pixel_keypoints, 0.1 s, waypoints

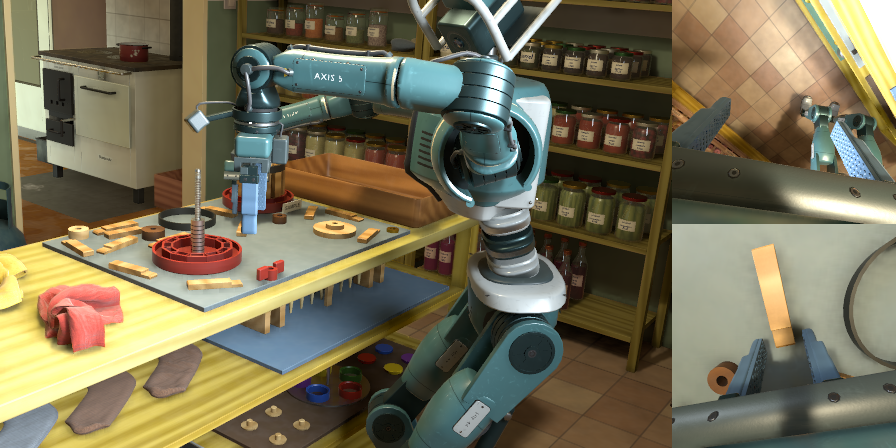R -228 -35 2097, -5 100 2, -100 -5 -3, 40. L -118 -16 1204, -6 95 29, 2 -29 96, 110. Base. Camera 1446, 6 -95 -29

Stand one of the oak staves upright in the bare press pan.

R412410500421482500397481500 B500500500
